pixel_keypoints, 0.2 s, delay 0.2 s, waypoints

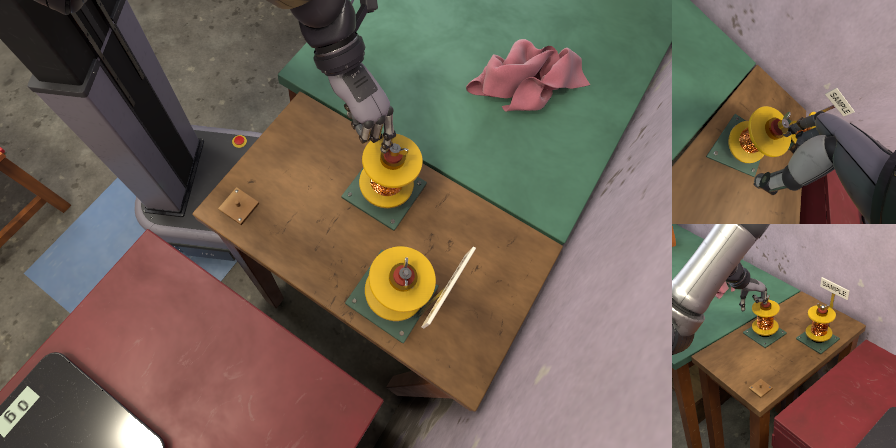R 47 -140 649, -1 36 93, 63 73 -27, 43, tips 13 2 104, 12 78 105, 5 37 62, -8 34 55. Base. Camera 703, 1 -36 -93

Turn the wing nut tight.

R560272504537334503563373505t500501500i502495501m500500500r500500500 B500500500
